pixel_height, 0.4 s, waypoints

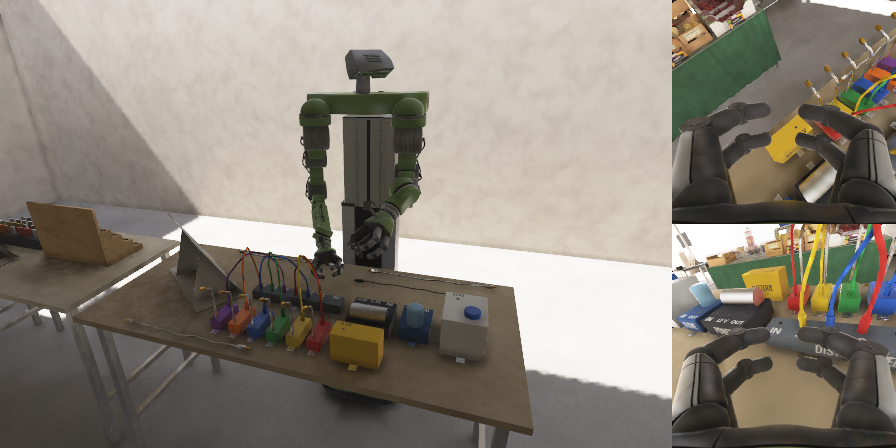R -54 739 1295, 10 25 -96, -99 15 -6, 26, tips 19 -21 131, 18 21 131, -18 21 131, -18 -21 131. L 51 506 1001, -60 55 -58, -52 28 81, 27, tips 18 21 131, 18 -21 131, -18 -22 130, -18 21 131. Base. Camera 827, -1 38 93, 100 3 0

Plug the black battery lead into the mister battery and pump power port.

R336274082535466494499i500500500m500500500r500500500 L393241339520532457499i500500500m500500500r500500500 B500500500
